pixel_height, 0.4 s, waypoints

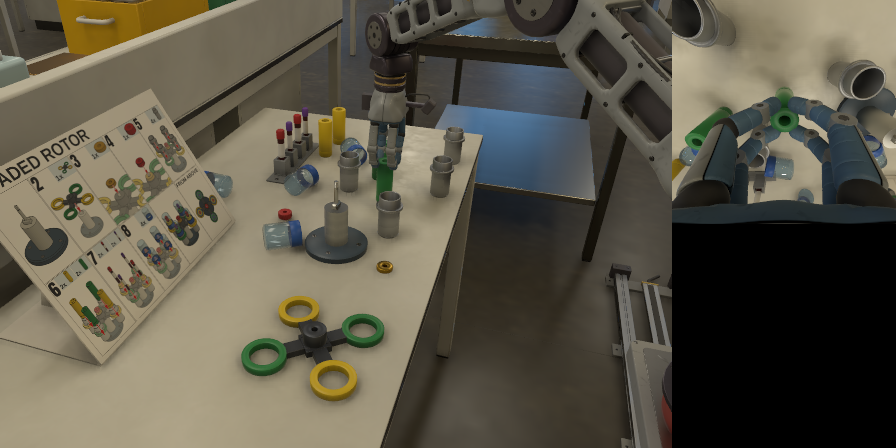R 102 491 1052, 0 100 -1, -31 -1 -95, 7, tips 19 -10 146, 18 12 145, -18 13 146, -18 -12 145. Base. Camera 601, 0 52 85, 100 0 0

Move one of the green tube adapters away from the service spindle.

R385161105500500500493t499511495i500484493m500482492r500517492
